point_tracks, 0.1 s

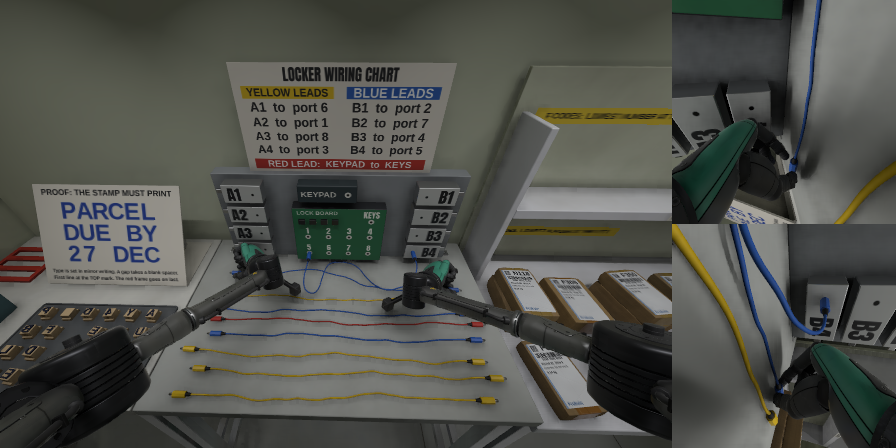R 317 179 729, 77 50 39, 7 -67 74, 1, tips 13 35 125, 16 58 127, 6 44 69, -10 41 61, -21 40 55. L -285 135 772, -77 45 45, -4 67 -74, 9, tips 15 -30 125, 15 -64 126, 7 -43 74, -10 -41 66, -22 -39 59. Base. Head 0 36. Camera 609, 0 -78 -63
0: (421.5, 268.8, 0.683)
1: (450.4, 291.0, 0.721)
2: (448.4, 284.4, 0.737)
3: (0.013, 0.035, 0.125)
4: (0.016, 0.058, 0.127)
5: (0.006, 0.044, 0.069)
6: (-0.010, 0.041, 0.061)
7: (-0.021, 0.040, 0.055)
10: (264.5, 252.9, 0.718)
11: (236.2, 273.1, 0.761)
12: (239.3, 265.3, 0.782)
13: (0.015, -0.030, 0.125)
14: (0.015, -0.064, 0.126)
15: (0.007, -0.043, 0.074)
16: (-0.010, -0.041, 0.066)
17: (-0.022, -0.039, 0.059)
base: (0.000, 0.000, 0.000)
head: (0.000, 0.627)

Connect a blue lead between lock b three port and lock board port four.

0: (421.7, 269.4, 0.684)
1: (450.4, 291.4, 0.723)
2: (448.6, 285.3, 0.737)
3: (0.015, 0.042, 0.124)
4: (0.017, 0.050, 0.124)
10: (265.1, 254.8, 0.724)
11: (236.9, 275.0, 0.766)
12: (240.0, 267.1, 0.788)
14: (0.015, -0.063, 0.126)
16: (-0.010, -0.040, 0.066)
17: (-0.021, -0.039, 0.059)
head: (0.002, 0.627)
